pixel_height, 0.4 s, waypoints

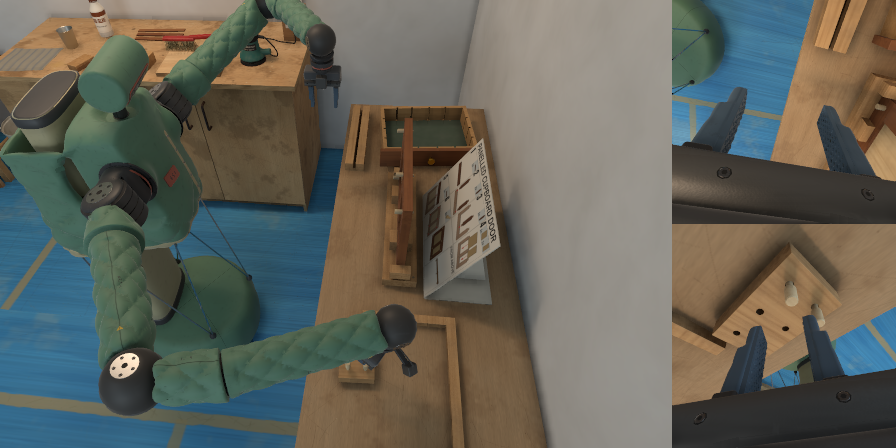R 46 994 463, -23 96 18, -59 1 -81, 34. L -63 794 1230, 0 100 0, 99 0 -11, 64. Base. Camera 1096, -2 75 66, 100 3 0

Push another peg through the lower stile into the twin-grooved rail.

R367359096501500502500 L323102301500500500500 B500500500
